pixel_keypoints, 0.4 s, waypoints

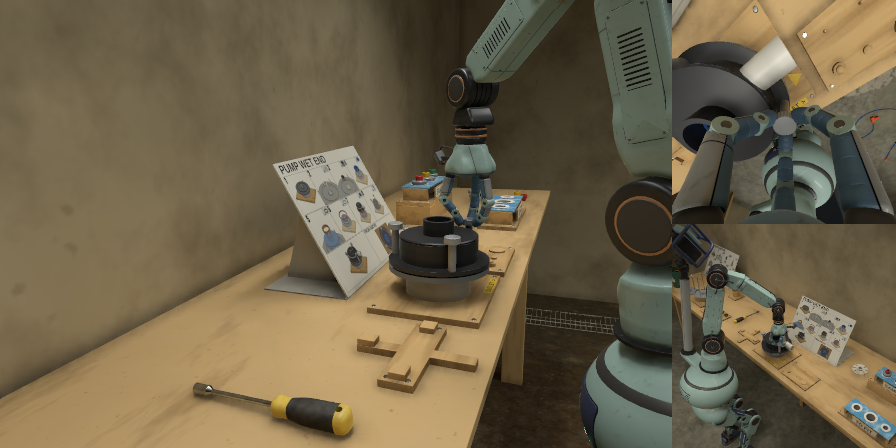R 265 -11 1005, 4 97 23, 100 -3 -4, 20, tips 0 -18 146, 18 8 146, -14 11 145. Base. Camera 372, -4 -97 -23

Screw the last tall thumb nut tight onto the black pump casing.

R632401500623491502640490499t501528483i461488472m528474474 B500500500
